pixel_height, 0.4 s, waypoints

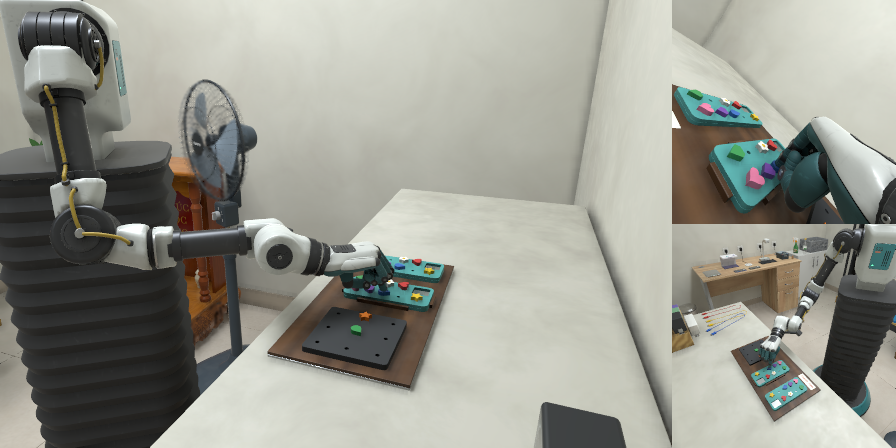R 85 414 816, 54 83 14, 80 -56 21, 0, tips 21 44 80, 17 50 125, 6 43 74, -10 40 66, -23 39 59. Base. Camera 452, 0 33 94, 100 0 0

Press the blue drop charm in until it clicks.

R379297017499501503500t500500500i500500500m500500500r500499500l500500500 B500500500
